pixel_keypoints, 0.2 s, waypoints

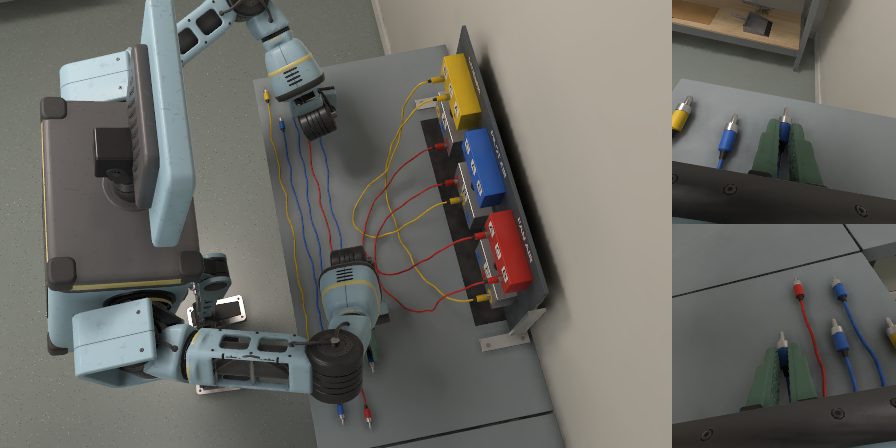R 72 279 1519, 21 94 25, -97 23 -4, 11. L -66 -339 1767, -12 -54 83, 99 -15 4, 11. Base. Camera 1553, -3 -36 -93

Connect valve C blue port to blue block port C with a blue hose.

R517607476539681477530686477 L475317481478287482469287482 B500500500
